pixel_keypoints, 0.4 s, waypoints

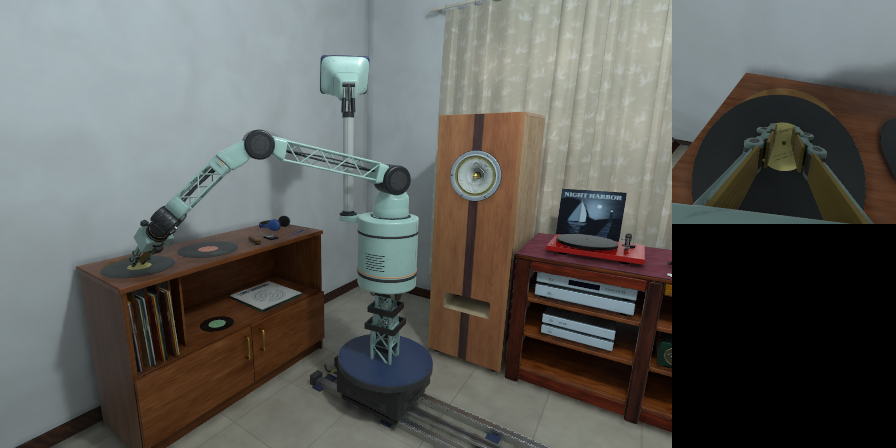R -883 163 1698, -62 53 57, 58 -17 79, 31. Base. Camera 555, -1 -98 -22

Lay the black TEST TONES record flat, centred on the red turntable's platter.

R317536486301559486313554486 B500500500
